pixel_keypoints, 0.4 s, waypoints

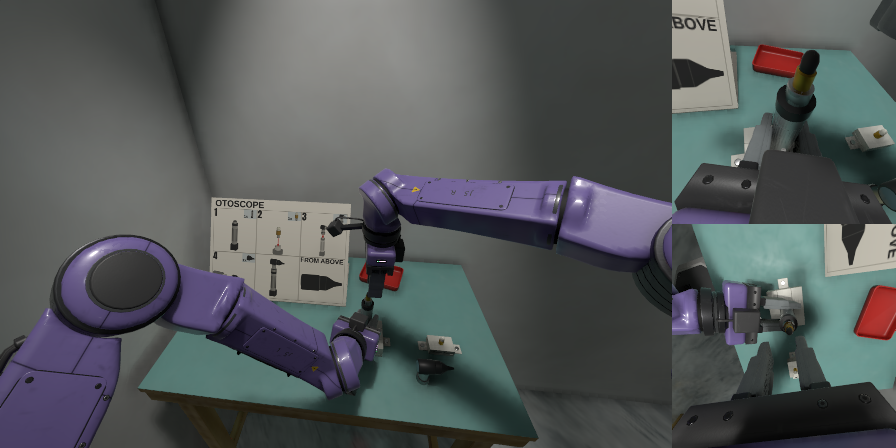R 82 130 546, 0 84 54, 7 -54 84, 30. L 76 233 630, 36 -6 93, 91 22 -34, 30. Camera 615, 0 -84 -54

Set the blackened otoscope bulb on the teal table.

R538519513533600514532574513 L515675500537644503522636498
